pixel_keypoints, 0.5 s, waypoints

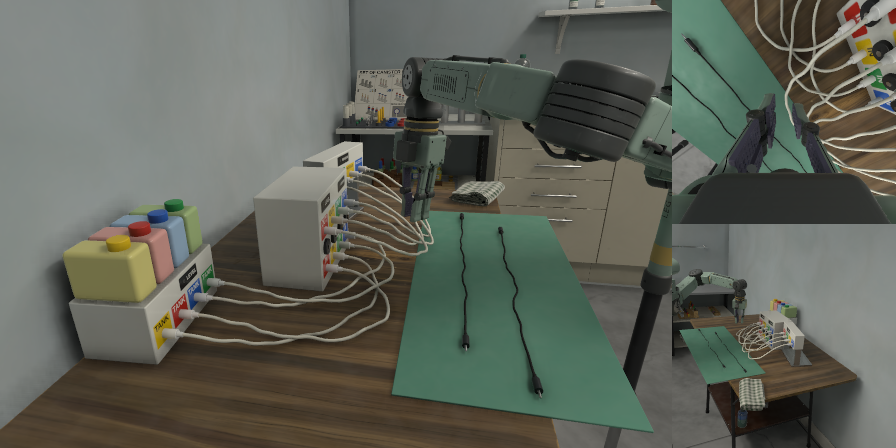R 151 -29 888, -4 95 32, -65 -26 71, 22. Base. Camera 1229, -4 -93 -37

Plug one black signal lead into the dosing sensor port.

R625453301633564314607559297 B500500500
